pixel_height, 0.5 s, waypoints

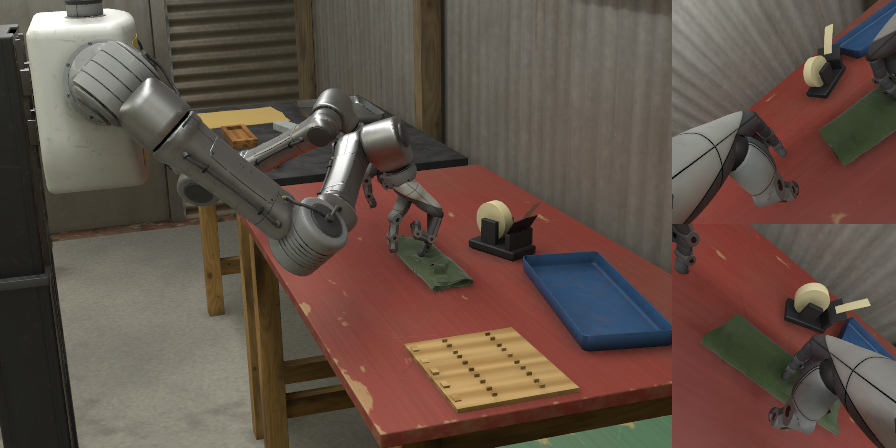R 118 641 1825, -28 96 -8, 93 29 24, 28, tips 13 19 134, 16 80 136, 7 47 80, -11 43 71. L 84 605 2039, 0 100 0, -98 0 -19, 24, tips 14 -22 134, 16 -79 135, 7 -47 80, -11 -44 71. Base. Camera 680, -1 31 95, 100 4 0

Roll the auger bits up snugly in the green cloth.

R415246038500500500501t500500500i500503500m500499499r500501499 L385200075500500500499t500500500i500499500m500500500r500500500 B500500500
